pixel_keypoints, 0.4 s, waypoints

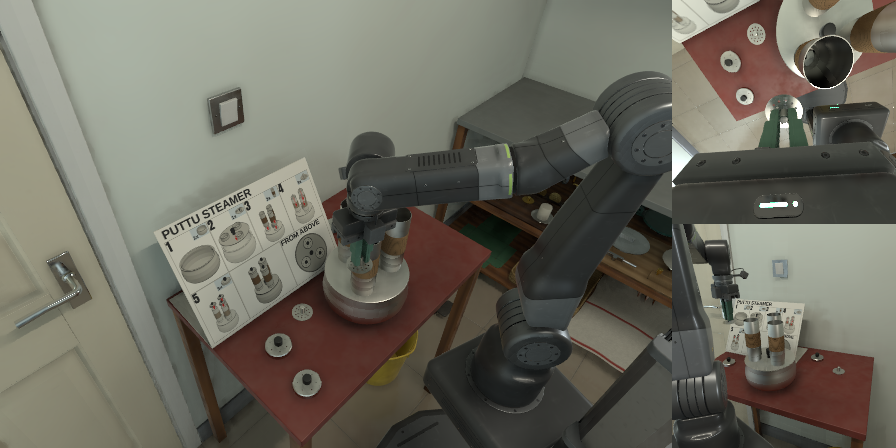R 48 64 873, -4 74 67, 88 -29 38, 10. Base. Camera 916, 4 -74 -67

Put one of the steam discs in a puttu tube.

R537425541528499540536495535 B500500500
